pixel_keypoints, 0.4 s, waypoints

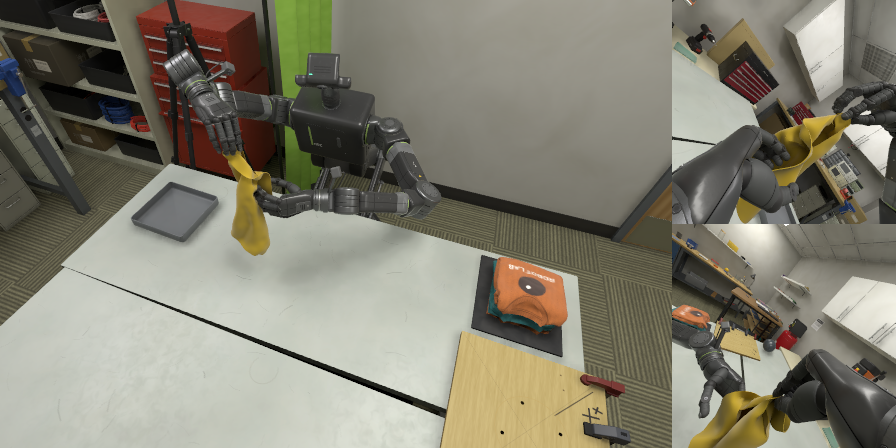R -241 -185 938, 25 86 45, 59 23 -77, 0, tips 12 38 125, 22 46 124, 2 48 126, -13 47 121, -28 49 109. L -189 -103 1048, -80 -47 37, 60 -58 56, 33, tips 15 -23 124, 21 -71 126, 4 -71 126, -13 -72 122, -28 -73 109. Base. Camera 1026, 2 -68 -73

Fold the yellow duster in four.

R381311500t507534484i497484492m503490495r500500500l500501500 L463472500434436496425447504t500494500i500508499m500508499r500509500l501508500 B500500500
